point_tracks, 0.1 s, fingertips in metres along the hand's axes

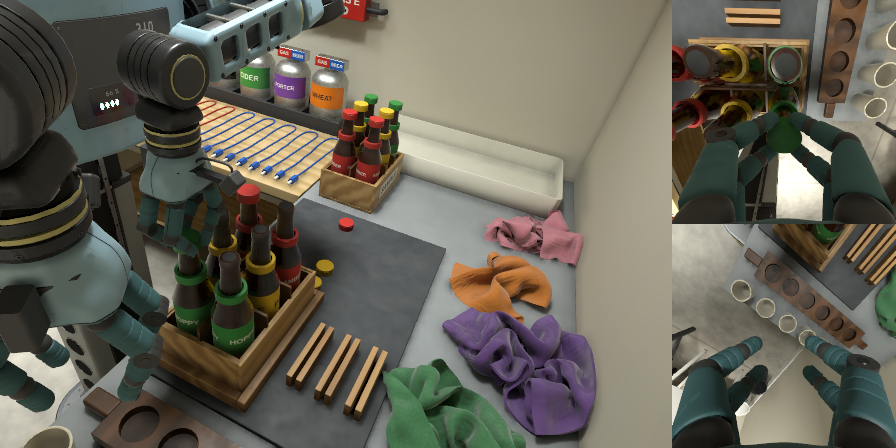R -188 111 318, -11 80 59, 98 -3 22, 43, tips 18 -30 131, 19 29 131, -19 29 131, -19 -29 131. L -200 19 553, -11 80 59, -42 50 -76, 10, tips 19 13 130, 19 -13 130, -19 -14 130, -19 14 130. Base. Camera 608, 11 -80 -59
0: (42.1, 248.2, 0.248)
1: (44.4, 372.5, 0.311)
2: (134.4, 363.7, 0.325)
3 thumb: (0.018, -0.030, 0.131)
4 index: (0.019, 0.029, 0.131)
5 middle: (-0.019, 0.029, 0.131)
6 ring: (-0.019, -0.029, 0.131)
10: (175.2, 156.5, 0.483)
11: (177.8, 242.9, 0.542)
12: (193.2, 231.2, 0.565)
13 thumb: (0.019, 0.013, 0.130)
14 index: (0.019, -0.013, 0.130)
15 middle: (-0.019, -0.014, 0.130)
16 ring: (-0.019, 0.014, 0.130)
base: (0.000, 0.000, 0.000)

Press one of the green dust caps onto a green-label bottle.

0: (42.9, 250.5, 0.247)
1: (45.1, 374.4, 0.311)
2: (135.1, 365.6, 0.324)
6 ring: (-0.019, -0.030, 0.131)
10: (176.4, 162.0, 0.487)
11: (181.4, 245.2, 0.550)
12: (191.7, 237.3, 0.565)
13 thumb: (0.019, 0.005, 0.127)
14 index: (0.019, -0.001, 0.125)
15 middle: (-0.019, -0.001, 0.125)
16 ring: (-0.019, 0.002, 0.125)
